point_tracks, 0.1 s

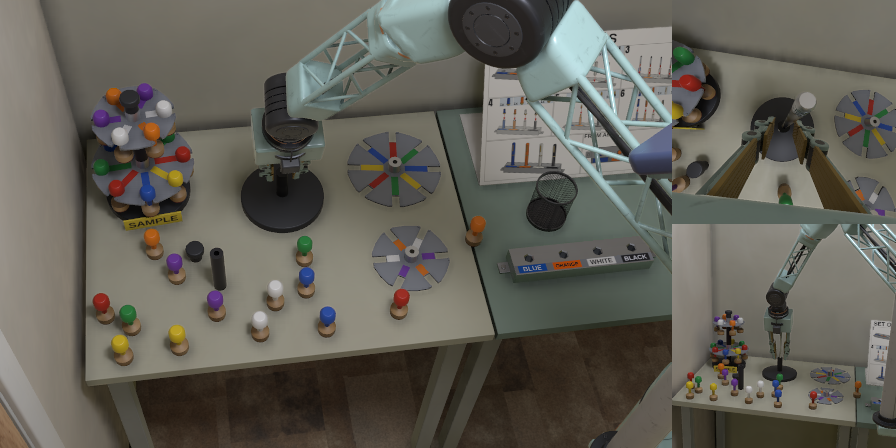R -104 -107 1773, -10 23 97, 99 -10 12, 38. Camera 2296, 5 -57 -82
0: (284.3, 148.3, 1.657)
1: (266.8, 169.1, 1.769)
2: (296.3, 166.3, 1.776)

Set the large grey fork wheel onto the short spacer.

0: (284.3, 133.1, 1.621)
1: (266.5, 155.4, 1.734)
2: (296.6, 152.6, 1.741)
